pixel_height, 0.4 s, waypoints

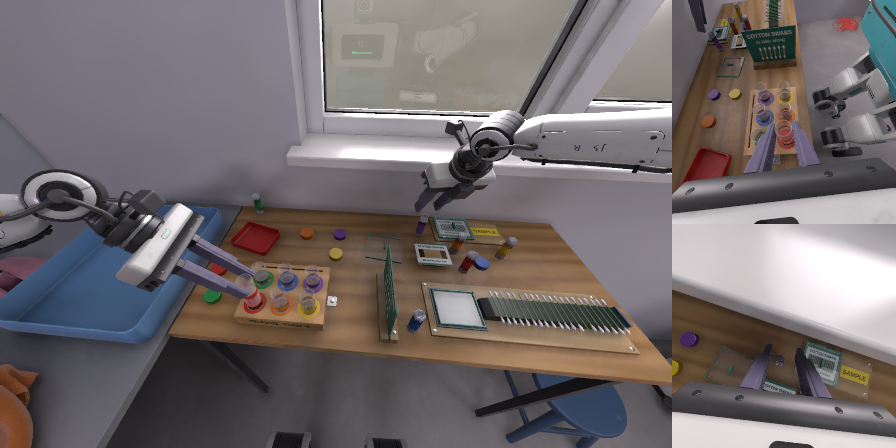R 249 386 467, -5 91 42, 99 0 10, 42. L -175 375 226, 62 79 0, 0 0 -100, 30. Base. Camera 490, 0 70 72, 100 0 0

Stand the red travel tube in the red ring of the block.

R427205104 L243282112500500501496 B500500500
